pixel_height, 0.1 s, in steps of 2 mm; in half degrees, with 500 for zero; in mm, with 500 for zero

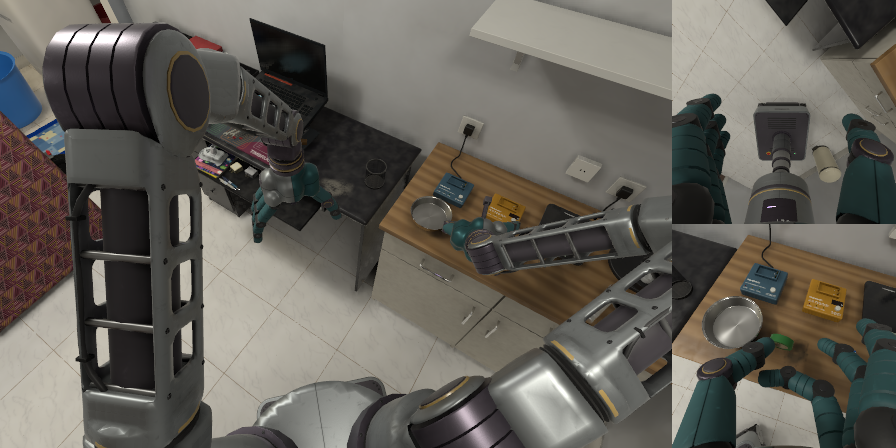R 440 988 637, 24 70 67, 96 -7 -27, 75, tips 0 -31 232, 37 130 229, 0 73 235, -37 -29 192. L -118 872 595, 0 100 0, 98 0 20, 202, tips 0 120 232, 37 -117 234, 0 -117 234, -37 -117 234. Camera 1911, 0 83 55, 100 0 0

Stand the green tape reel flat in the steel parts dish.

R469225459517520520499t500500500i500500500m500500500r500499496 L295218519500500500500
